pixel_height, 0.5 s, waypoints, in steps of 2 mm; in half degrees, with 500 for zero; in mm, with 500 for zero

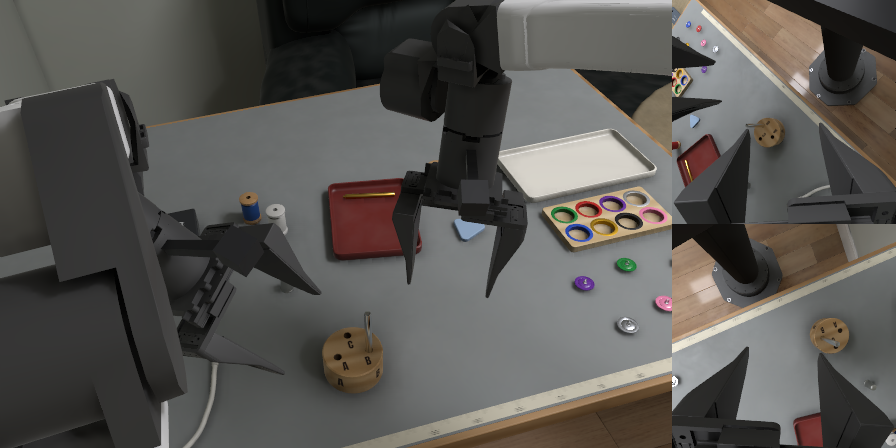R 88 466 428, -11 96 -27, -97 -4 24, 75. L -63 426 343, 59 81 1, -40 30 -87, 75. Camera 1385, -4 67 74, 100 5 0

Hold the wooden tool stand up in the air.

R385311412471547499500 L284297474478453455500
